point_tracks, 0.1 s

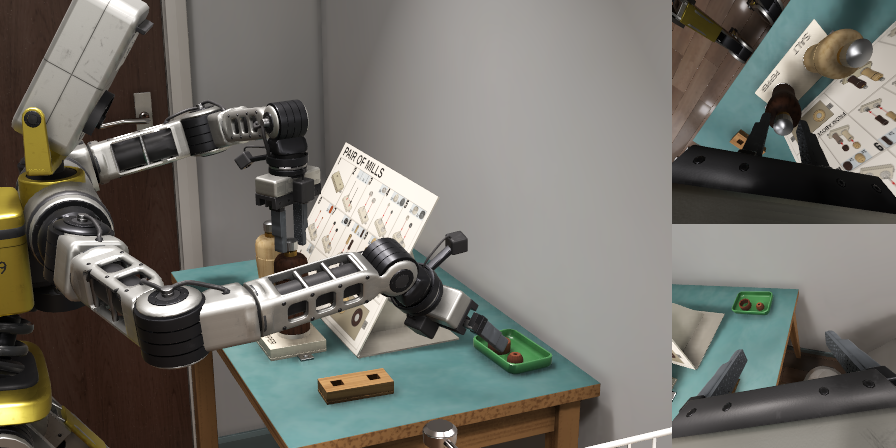R 186 152 1520, 56 46 69, 68 21 -70, 110. L -77 29 1792, 2 95 31, 65 -25 72, 37. Base. Camera 773, -2 -95 -31
0: (422.5, 294.4, 1.437)
1: (431.3, 316.6, 1.565)
2: (501.1, 342.5, 1.474)
10: (286.9, 171.4, 1.755)
11: (301.0, 235.7, 1.813)
12: (277.8, 244.7, 1.772)
base: (0.000, 0.000, 0.000)

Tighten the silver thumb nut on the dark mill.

0: (422.6, 294.4, 1.437)
1: (431.3, 316.5, 1.565)
2: (501.1, 342.4, 1.474)
10: (287.0, 171.4, 1.755)
11: (295.6, 234.8, 1.818)
12: (283.4, 245.6, 1.767)
